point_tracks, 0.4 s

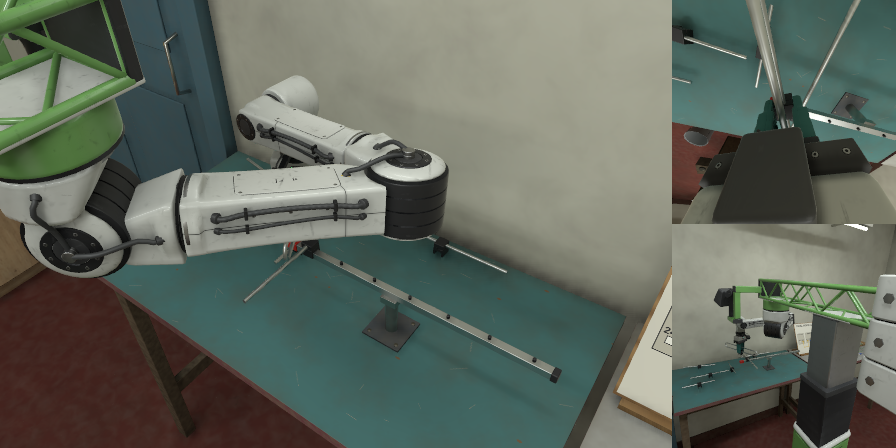R -62 -36 1090, 6 75 66, 99 6 -15, 25. Base. Camera 1656, -5 -76 -65
0: (296.9, 153.1, 1.011)
1: (291.8, 203.9, 1.094)
2: (314.6, 205.2, 1.087)
base: (0.000, 0.000, 0.000)

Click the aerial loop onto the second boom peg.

0: (319.8, 171.4, 0.962)
1: (319.4, 222.7, 1.044)
2: (329.1, 225.6, 1.037)
